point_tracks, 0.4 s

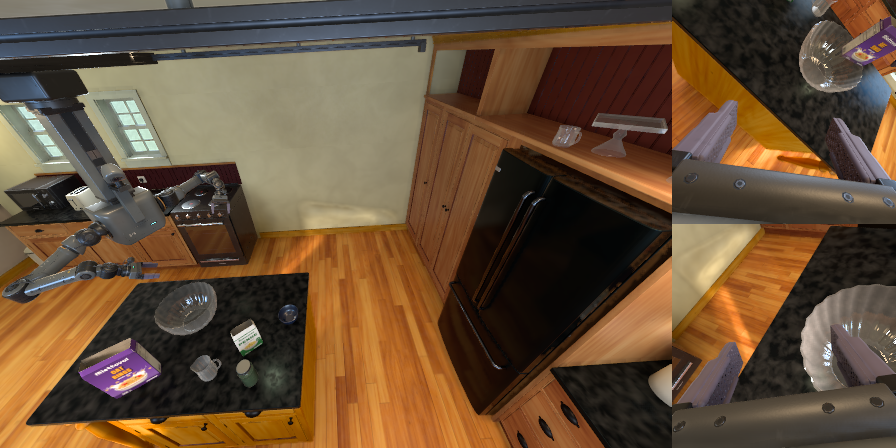R -1083 280 1402, 67 14 73, 60 49 -63, 94. L -846 -88 1713, 16 97 -17, -81 3 -58, 94. Base. Camera 1367, -5 -81 -59
0: (128.9, 269.6, 1.314)
1: (154.2, 263.7, 1.438)
2: (156.2, 275.4, 1.365)
10: (218.9, 195.5, 1.734)
11: (211.4, 211.0, 1.680)
12: (228.4, 211.1, 1.746)
base: (0.000, 0.000, 0.000)

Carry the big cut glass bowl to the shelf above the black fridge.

0: (126.6, 276.1, 1.317)
1: (152.7, 266.1, 1.431)
2: (154.0, 281.7, 1.372)
10: (221.8, 203.2, 1.721)
11: (212.6, 217.8, 1.653)
12: (229.1, 219.8, 1.733)
